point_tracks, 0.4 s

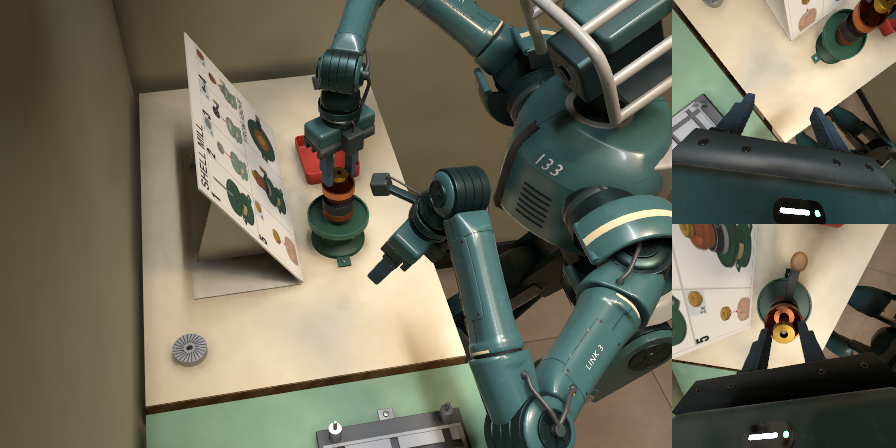R 5 -88 1311, -1 68 73, 80 -43 41, 38. L 86 49 1135, -33 43 84, 61 -58 54, 78. Base. Camera 1894, 0 -68 -73
0: (339.0, 116.4, 1.223)
1: (324.2, 178.4, 1.299)
2: (351.3, 164.8, 1.323)
10: (428.3, 221.1, 1.034)
11: (411.3, 236.6, 1.161)
12: (373.6, 276.7, 1.109)
base: (0.000, 0.000, 0.000)

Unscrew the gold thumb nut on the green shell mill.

0: (338.6, 116.3, 1.224)
1: (330.0, 175.7, 1.304)
2: (345.2, 167.3, 1.318)
10: (428.3, 221.2, 1.034)
11: (411.4, 236.7, 1.161)
12: (373.6, 276.8, 1.109)
